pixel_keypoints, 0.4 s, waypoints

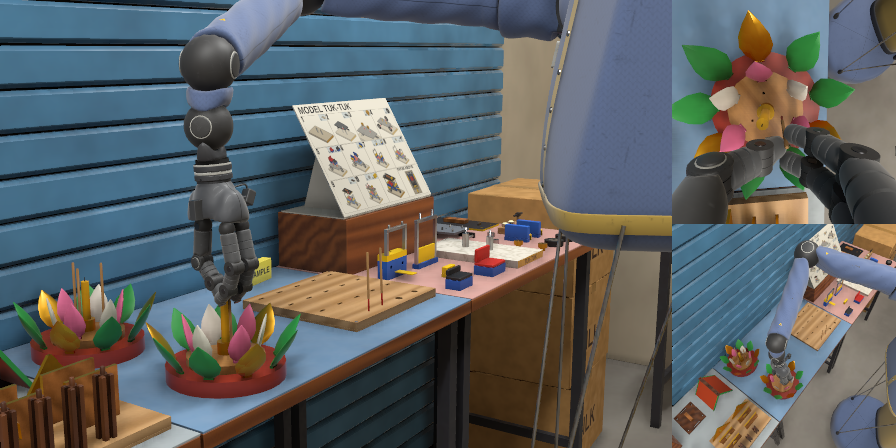R -178 107 1417, 7 99 15, 75 4 -65, 0, tips 0 -9 177, 15 9 179, -15 6 177. Base. Camera 503, -1 -98 -19

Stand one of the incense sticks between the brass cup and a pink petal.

R381488500383597501394600499t500494500i500506500m500506500 B500500500
